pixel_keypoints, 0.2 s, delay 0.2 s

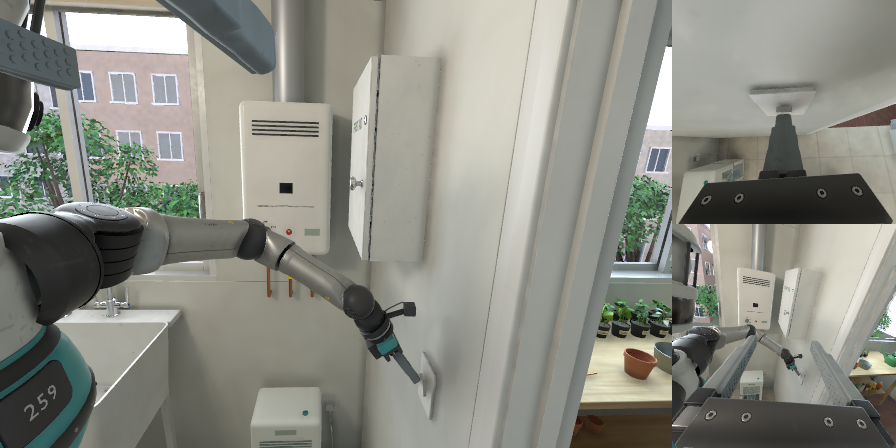R -77 -67 121, 16 -15 98, 99 0 -16, 80. L 174 342 697, 57 79 23, 9 22 -97, 0. Camera 1606, 3 -97 -22

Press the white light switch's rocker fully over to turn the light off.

L552669500582732495578719505
